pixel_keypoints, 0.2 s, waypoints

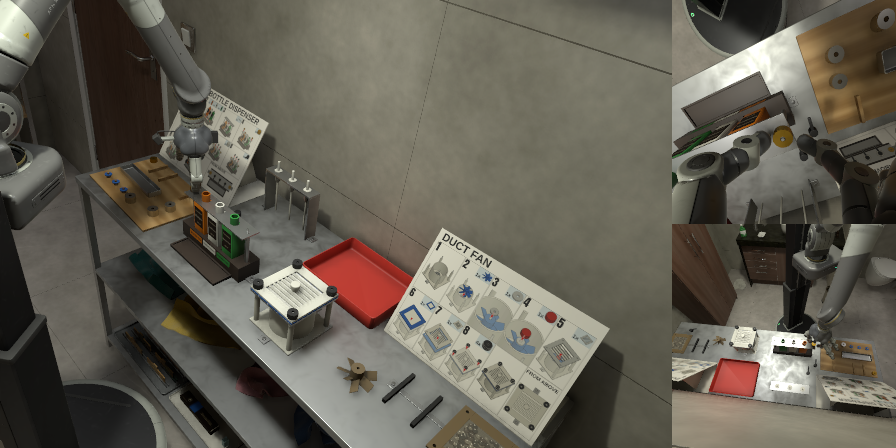R -396 -120 1481, -12 81 57, -31 -58 75, 30, tips 0 -27 176, 30 124 158, 0 26 178, -30 123 158. Base. Camera 978, 13 -81 -57

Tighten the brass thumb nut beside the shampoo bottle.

R357378500365442502353428497t500500500i500500500m500500500r500501499 B500500500
